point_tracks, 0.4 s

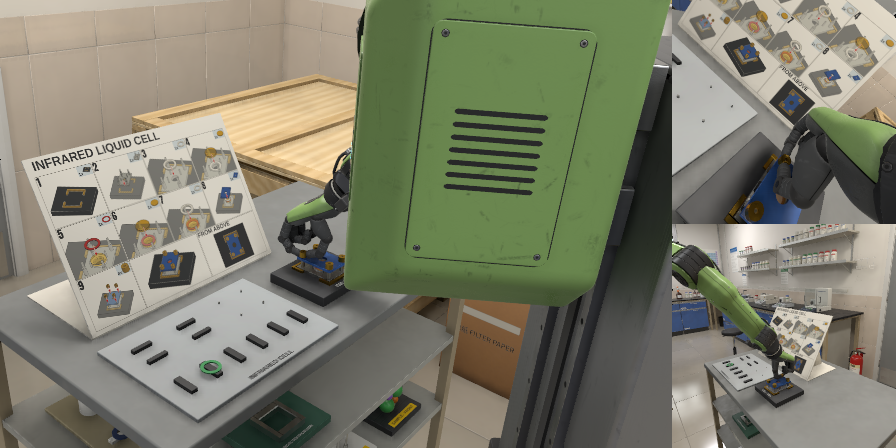R -61 64 1300, -6 91 41, -90 -23 37, 3, tips 17 34 107, 20 58 109, 7 45 69, -10 41 62. Base. Camera 658, 7 -90 -42
0: (305.6, 198.3, 1.251)
1: (308.1, 257.9, 1.296)
2: (297.5, 255.0, 1.304)
3: (0.017, 0.034, 0.107)
4: (0.020, 0.058, 0.109)
5: (0.007, 0.045, 0.069)
6: (-0.010, 0.041, 0.062)
base: (0.000, 0.000, 0.000)

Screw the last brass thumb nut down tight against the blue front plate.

0: (305.6, 198.4, 1.250)
1: (309.4, 258.3, 1.295)
2: (296.4, 254.7, 1.305)
3: (0.018, 0.031, 0.106)
4: (0.018, 0.063, 0.108)
5: (0.007, 0.045, 0.070)
6: (-0.010, 0.042, 0.061)
